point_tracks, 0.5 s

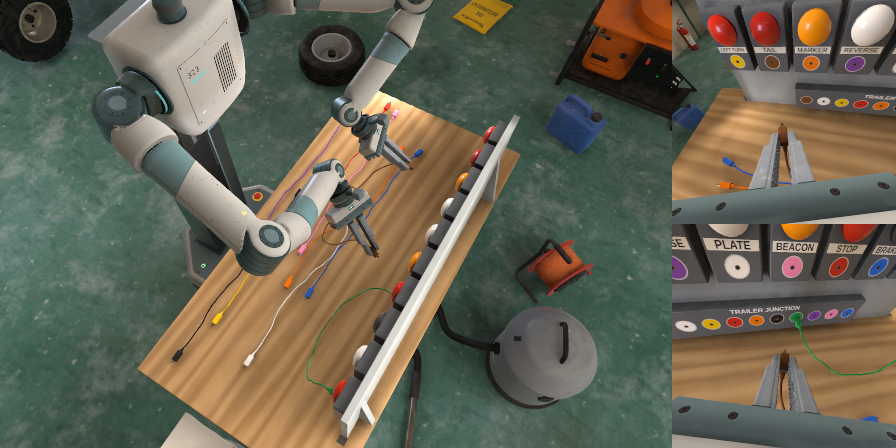R 102 71 1452, 47 80 38, -76 59 -29, 14. L 205 -181 1507, 69 48 54, -25 86 -44, 14. Base. Camera 1446, -2 -46 -89
0: (351.4, 214.3, 1.407)
1: (374.8, 244.2, 1.457)
2: (366.2, 251.2, 1.447)
10: (377.8, 139.7, 1.442)
11: (402.5, 167.2, 1.500)
12: (404.7, 158.0, 1.515)
base: (0.000, 0.000, 0.000)

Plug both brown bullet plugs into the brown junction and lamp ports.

0: (383.0, 185.6, 1.457)
1: (406.0, 213.0, 1.510)
2: (402.1, 217.6, 1.504)
10: (404.1, 117.3, 1.457)
11: (426.7, 146.8, 1.510)
12: (428.9, 141.9, 1.519)
